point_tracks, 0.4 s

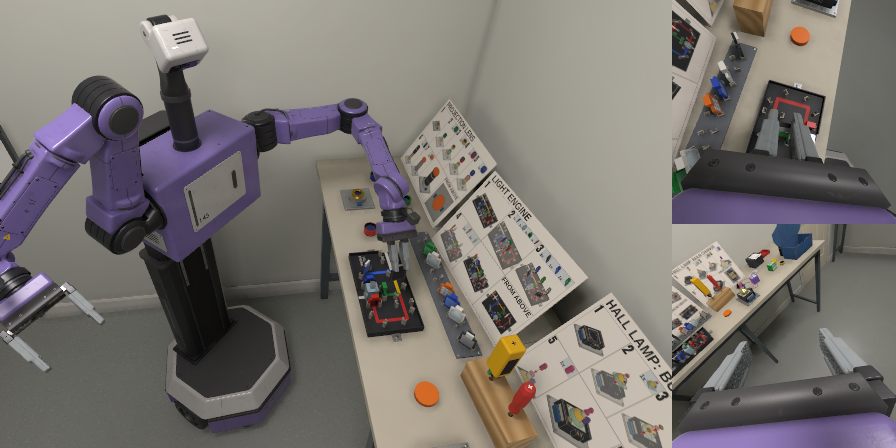R -458 203 737, 72 69 4, -56 63 -54, 94. L 172 111 1134, 13 98 12, -96 15 -22, 19. Base. Camera 1000, 5 -73 -69
0: (18.5, 293.1, 0.731)
1: (99.2, 315.9, 0.767)
2: (39.9, 366.9, 0.706)
10: (394.2, 220.3, 1.120)
11: (392.4, 265.9, 1.130)
12: (406.1, 263.3, 1.139)
base: (0.000, 0.000, 0.000)

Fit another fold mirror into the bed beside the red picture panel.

0: (18.4, 293.2, 0.731)
1: (99.1, 316.1, 0.767)
2: (39.8, 367.1, 0.706)
10: (397.9, 228.8, 1.096)
11: (389.1, 274.0, 1.107)
12: (396.7, 274.8, 1.106)
